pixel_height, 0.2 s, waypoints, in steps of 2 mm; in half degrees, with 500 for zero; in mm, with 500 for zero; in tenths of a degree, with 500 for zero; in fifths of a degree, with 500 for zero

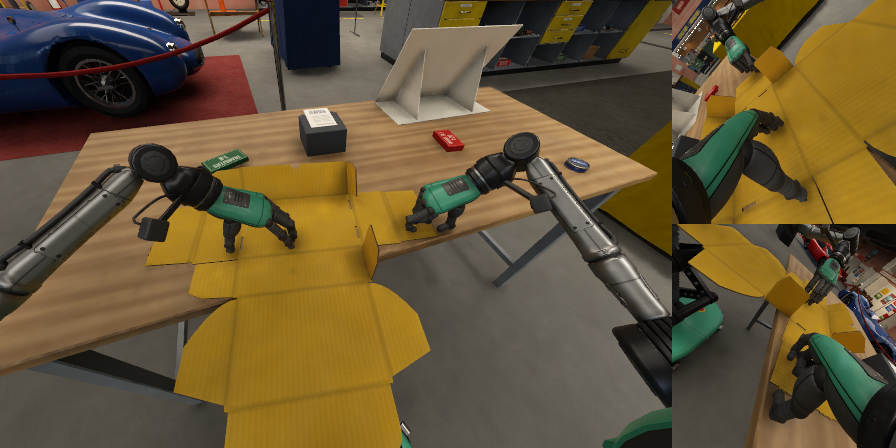R 215 410 340, -11 99 -1, -98 -11 -15, 33, tips 15 14 109, 15 80 110, 6 43 74, -10 40 66, -21 39 59. L -135 396 283, 2 100 2, -99 2 -14, 96, tips 15 13 123, 21 -105 124, 4 -106 125, -13 -107 122, -28 -104 102. Base. Head -9 35. Camera 1192, 3 76 65, 100 -4 0

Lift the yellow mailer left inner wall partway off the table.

R421231390499500500502t500499501m500501500r500500500l500500500 L262248391498500505500t500500499m498496501 B500500500
